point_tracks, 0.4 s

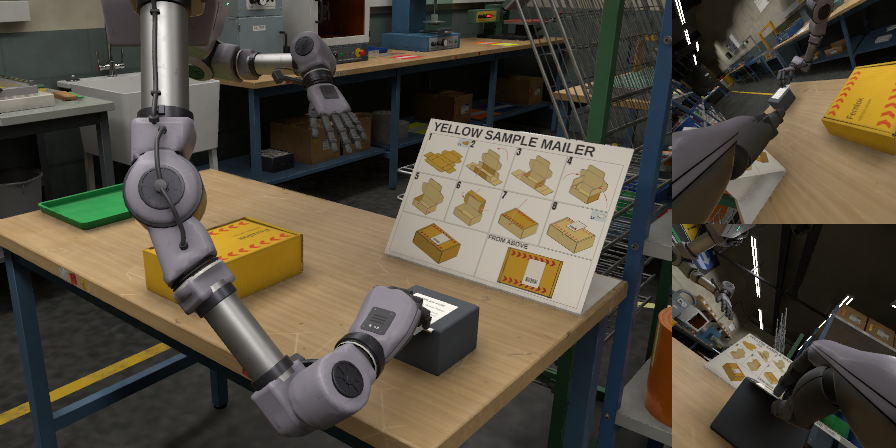R 90 140 993, 41 26 87, 28 -95 15, 4, tips 15 37 125, 21 55 126, 5 56 126, -11 54 122, -29 52 110. L -26 -155 1461, 0 95 31, -40 -28 87, 29, tips 55 -104 74, 30 -143 97, 5 -153 102, -20 -144 98, -44 -122 86. Base. Camera 1342, 0 -94 -33
0: (366.4, 308.2, 0.888)
1: (395.1, 328.9, 0.991)
2: (399.6, 312.5, 0.995)
3: (0.015, 0.037, 0.125)
4: (0.021, 0.055, 0.126)
5: (0.005, 0.056, 0.126)
6: (-0.011, 0.054, 0.122)
7: (-0.029, 0.052, 0.110)
10: (322.0, 92.1, 1.424)
11: (318.1, 147.3, 1.482)
12: (327.0, 151.7, 1.439)
13: (0.055, -0.104, 0.074)
14: (0.030, -0.143, 0.097)
15: (0.005, -0.153, 0.102)
16: (-0.020, -0.144, 0.098)
17: (-0.044, -0.122, 0.086)
base: (0.000, 0.000, 0.000)

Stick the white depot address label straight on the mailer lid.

0: (366.8, 280.2, 0.874)
1: (396.2, 302.9, 0.978)
2: (400.0, 289.3, 0.981)
3: (0.016, 0.046, 0.121)
4: (0.020, 0.048, 0.123)
5: (0.005, 0.053, 0.124)
6: (-0.011, 0.050, 0.121)
7: (-0.029, 0.049, 0.109)
10: (321.9, 92.1, 1.424)
11: (318.0, 147.2, 1.482)
12: (327.0, 151.7, 1.439)
14: (0.031, -0.143, 0.097)
17: (-0.044, -0.122, 0.085)
